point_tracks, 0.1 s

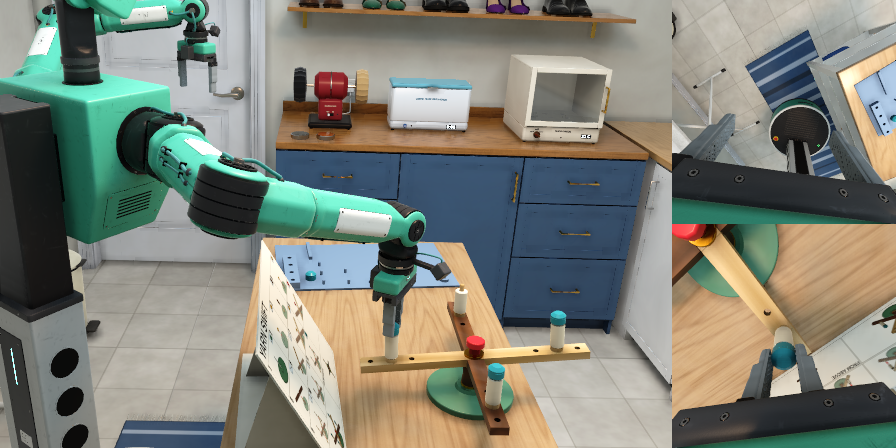R 106 193 1338, -4 93 37, -42 32 -85, 26. L -395 -397 2013, -3 93 37, 80 25 -55, 110. Base. Camera 818, 4 -93 -37
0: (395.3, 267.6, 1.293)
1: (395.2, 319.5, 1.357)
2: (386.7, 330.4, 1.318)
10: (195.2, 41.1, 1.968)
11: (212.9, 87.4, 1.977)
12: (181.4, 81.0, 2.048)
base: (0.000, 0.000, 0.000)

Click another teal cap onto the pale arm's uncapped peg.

0: (396.1, 271.7, 1.296)
1: (393.2, 326.4, 1.348)
2: (389.5, 331.1, 1.331)
10: (196.1, 41.0, 1.967)
11: (213.7, 87.4, 1.976)
12: (182.2, 80.8, 2.047)
